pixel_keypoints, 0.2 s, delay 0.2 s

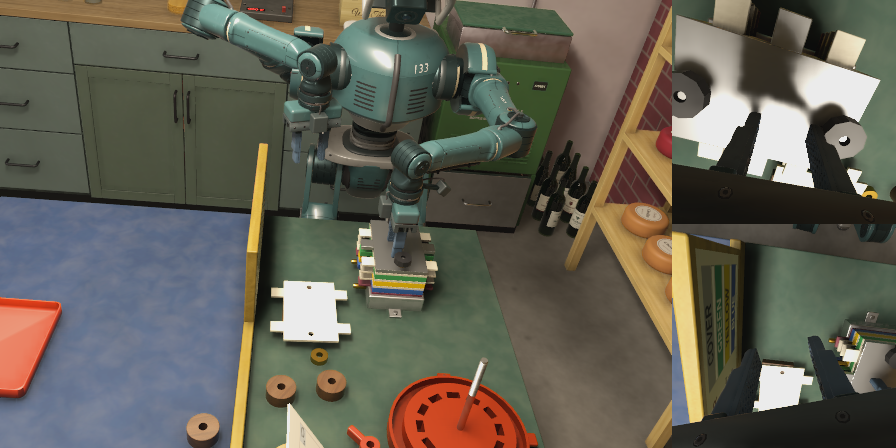R -58 -146 1430, -11 80 60, 92 -15 37, 45. L 123 42 1413, -10 79 60, 9 61 -79, 44. Base. Camera 989, 11 -79 -60

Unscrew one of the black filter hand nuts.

R477321500459389515485404484 L562469484556556482550523487 B500500500
